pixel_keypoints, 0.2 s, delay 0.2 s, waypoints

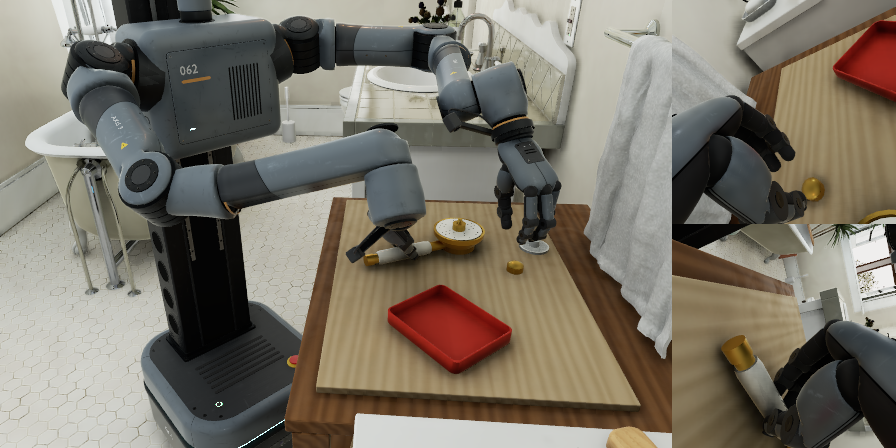R 117 36 899, 47 59 65, -38 -53 76, 14, tips 16 24 123, 24 56 125, 6 54 125, -14 43 56. L 286 5 836, 1 88 47, -38 -43 82, 31, tips 17 -24 123, 26 -71 125, 6 -70 124, -13 -40 66. Camera 490, -1 -88 -47

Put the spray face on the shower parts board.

R538468502570539508564529497t511556468i497465476m500471477r500500500 L669380523653476521664495524t499501501i500501501m500501501r500500500
